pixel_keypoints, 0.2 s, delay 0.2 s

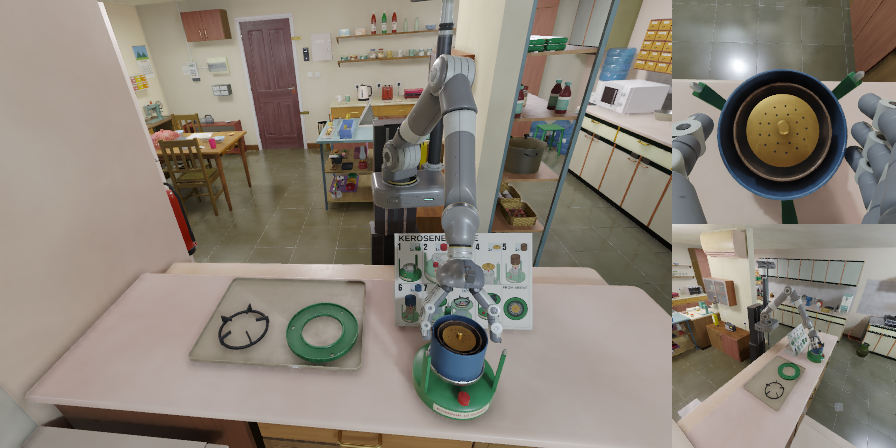R 300 260 794, -4 99 -9, -99 -3 17, 139, tips 0 -83 175, 30 79 178, 0 80 178, -30 79 178. Base. Camera 1761, -7 -86 -51

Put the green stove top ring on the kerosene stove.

R625555463659636463591629463t500500501i500501500m500500500r500501500 B500500500
